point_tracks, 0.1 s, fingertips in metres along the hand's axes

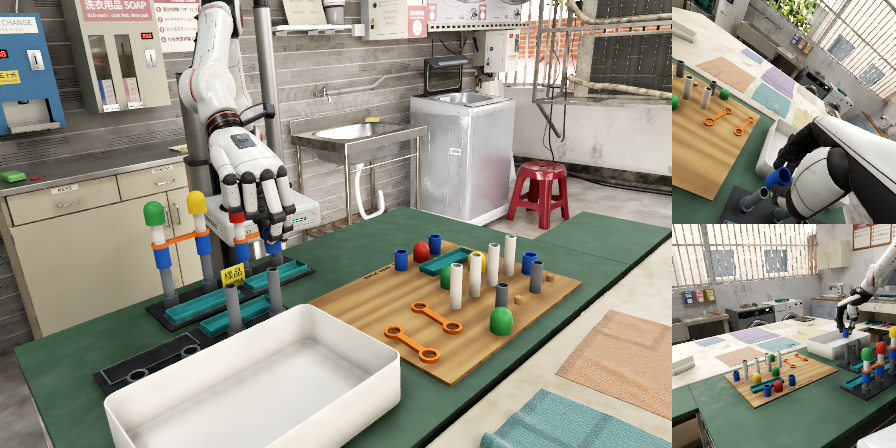R -118 13 871, 11 95 29, 56 18 -81, 21, tips 21 44 176, 34 87 177, 9 87 178, -15 61 80, -31 59 72. Base. Camera 1317, -6 -94 -34
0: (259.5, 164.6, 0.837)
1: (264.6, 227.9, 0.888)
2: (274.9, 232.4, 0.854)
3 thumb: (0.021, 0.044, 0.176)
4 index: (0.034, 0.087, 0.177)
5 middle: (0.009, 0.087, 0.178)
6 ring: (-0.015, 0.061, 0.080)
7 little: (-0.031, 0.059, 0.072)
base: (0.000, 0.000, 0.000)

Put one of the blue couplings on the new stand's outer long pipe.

0: (257.6, 167.7, 0.839)
1: (264.3, 231.3, 0.884)
2: (270.6, 234.3, 0.864)
3 thumb: (0.023, 0.060, 0.171)
4 index: (0.033, 0.080, 0.175)
5 middle: (0.009, 0.080, 0.175)
7 little: (-0.030, 0.059, 0.073)
